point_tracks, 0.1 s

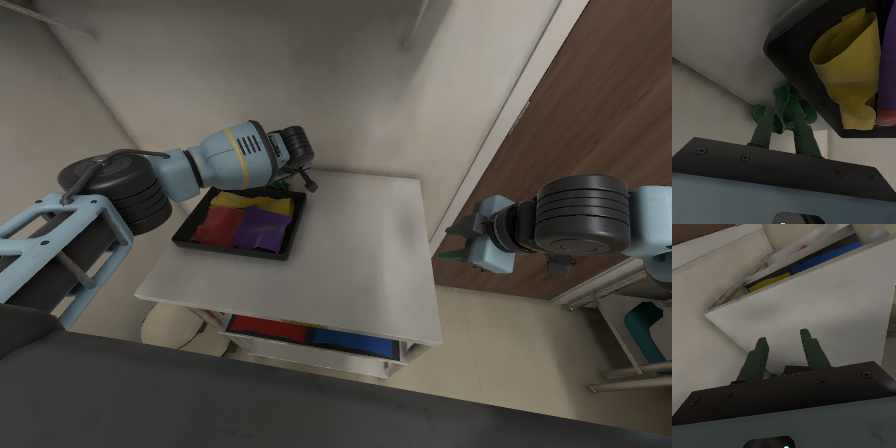R 227 39 445, -19 23 96, -37 89 -28, 45. L -159 -146 698, -33 12 94, -83 44 -34, 27. Base. Head 8 50. Camera 518, 0 -65 -76
0: (504.1, 230.9, 0.330)
1: (452.9, 227.8, 0.454)
2: (445.5, 257.7, 0.436)
10: (289.1, 161.5, 0.585)
11: (277.1, 178.8, 0.690)
12: (290.8, 173.3, 0.706)
base: (0.000, 0.000, 0.000)
head: (0.146, 0.867)

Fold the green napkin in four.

0: (504.0, 230.9, 0.330)
1: (452.8, 227.8, 0.454)
2: (445.4, 257.7, 0.436)
10: (282.3, 162.8, 0.584)
11: (274.5, 179.0, 0.693)
12: (288.6, 173.9, 0.706)
